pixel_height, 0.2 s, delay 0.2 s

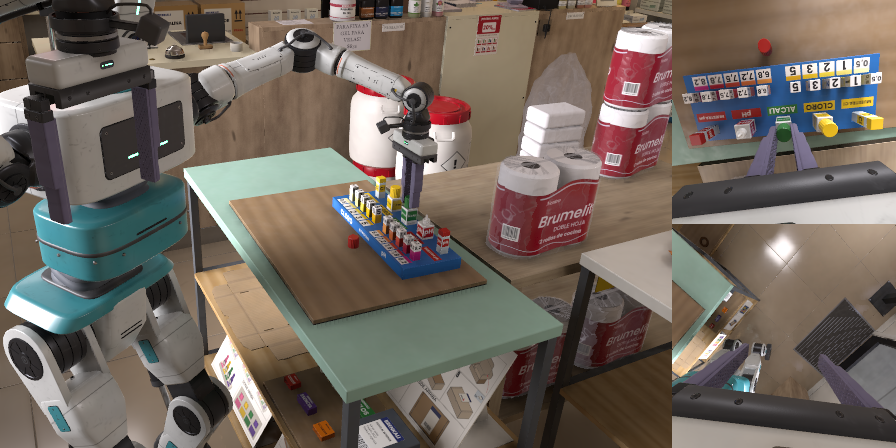R -258 330 719, 0 100 0, -49 0 -87, 128. L 206 689 1491, 1 100 -2, -43 2 90, 25. Base. Camera 788, 1 45 89, 100 -3 0

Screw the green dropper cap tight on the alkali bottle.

R107189457 L405191112502485502491 B500500500
